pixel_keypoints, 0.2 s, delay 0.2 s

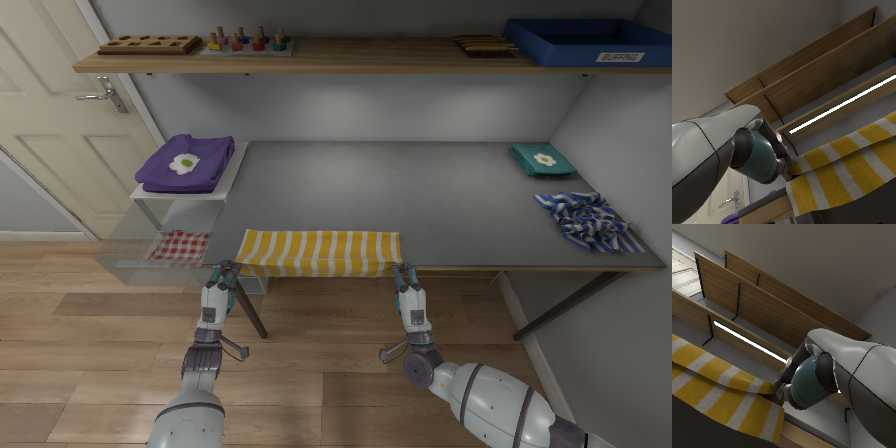R 181 134 768, -9 -64 76, -1 -77 -64, 0, tips 19 50 153, 31 58 153, 4 59 154. L -295 129 772, 11 -63 76, -1 77 64, 0, tips 16 -54 152, 29 -57 153, 2 -63 156. Base. Head 0 49. Camera 1492, 0 -66 -75

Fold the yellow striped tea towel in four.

R573621499560570499561564499t507537482i497478489m503489494 L379617498399568498397561498t510466483i498520489m505516491 B500500500 E500500
